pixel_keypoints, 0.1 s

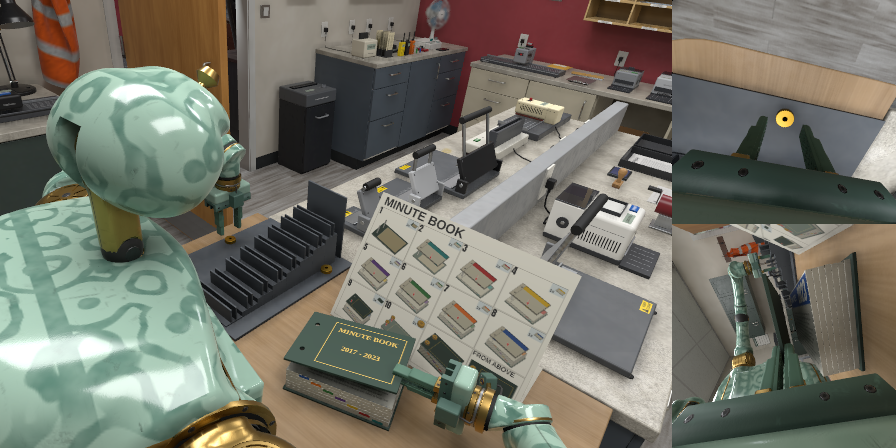R 111 258 795, -86 -25 44, -1 87 48, 4. L -283 7 1228, -8 85 51, 65 -34 68, 46. Base. Camera 715, 8 -86 -51

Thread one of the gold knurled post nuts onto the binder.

R631769503563719503563731500 L391444501 B500500500
